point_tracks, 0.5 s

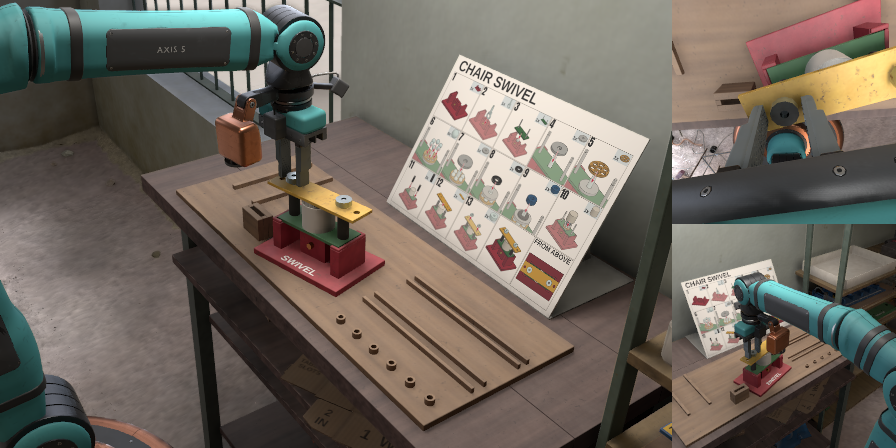R -68 -81 1301, 0 85 52, 68 38 -63, 34. Camera 757, 0 -86 -52
0: (290.5, 103.3, 1.239)
1: (282.0, 167.0, 1.318)
2: (303.6, 178.4, 1.285)

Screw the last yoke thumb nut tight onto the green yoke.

0: (291.0, 103.6, 1.238)
1: (276.9, 171.2, 1.306)
2: (309.1, 174.6, 1.296)
